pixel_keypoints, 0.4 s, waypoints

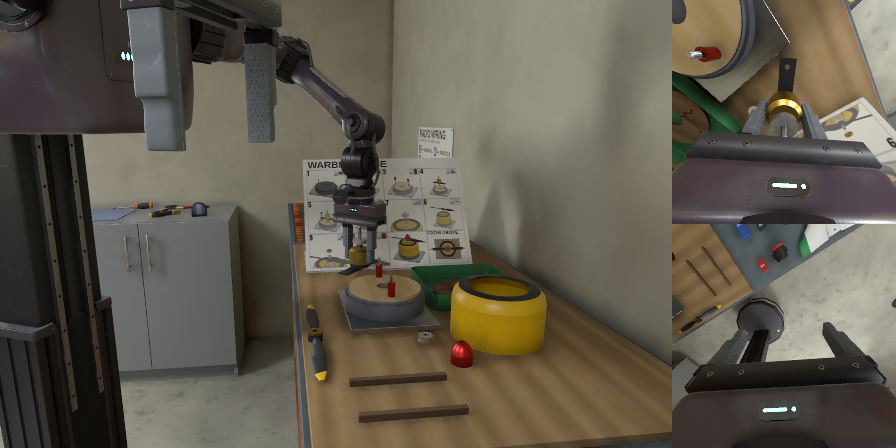R -78 -65 319, 1 98 21, -30 20 -93, 110. L 53 69 1052, 1 98 21, -81 -12 57, 47. Base. Camera 374, -1 -98 -21

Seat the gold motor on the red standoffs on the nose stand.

R374104496427356497324361496 L537428391525516380549517407 B500500500
